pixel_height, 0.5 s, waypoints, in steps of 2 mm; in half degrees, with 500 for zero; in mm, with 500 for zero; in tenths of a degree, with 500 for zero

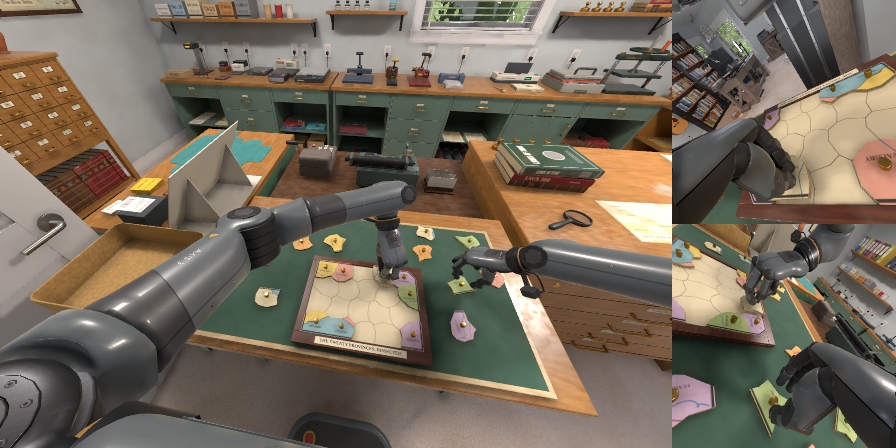R 368 560 343, 0 100 1, -66 -1 75, 27, tips 17 25 123, 25 68 125, 6 69 124, -13 40 66. L 137 559 365, -1 100 0, -28 0 96, 1, tips 17 -36 123, 24 -51 124, 6 -56 124, -14 -42 56. Base. Camera 1440, 0 71 71, 100 0 0

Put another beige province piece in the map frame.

R464279436500500500495t500503500i499495499m500497500r500500499 L382271438498502500499t501490497i500503498m500507497r500500500
